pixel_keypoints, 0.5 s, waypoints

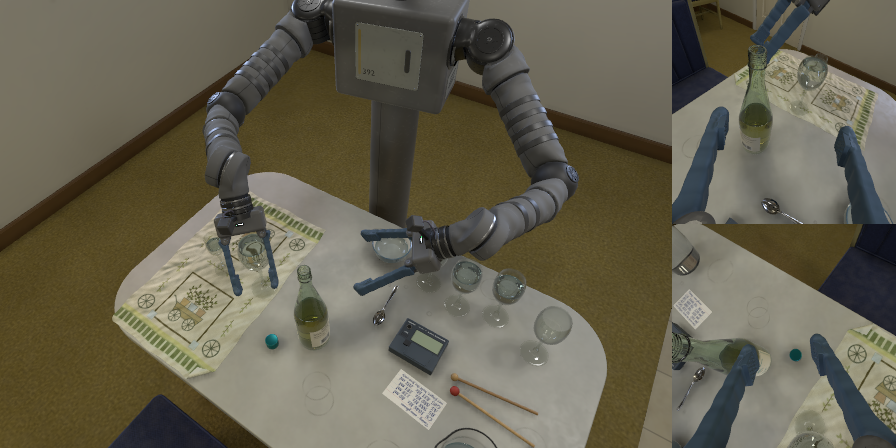R -172 128 975, 18 95 26, -98 20 -5, 62. L 61 79 965, -84 24 48, 14 -77 63, 124. Camera 1061, -4 -65 -76

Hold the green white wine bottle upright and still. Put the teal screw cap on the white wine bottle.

R421577559444641576412644579 L565599530522571530512657533
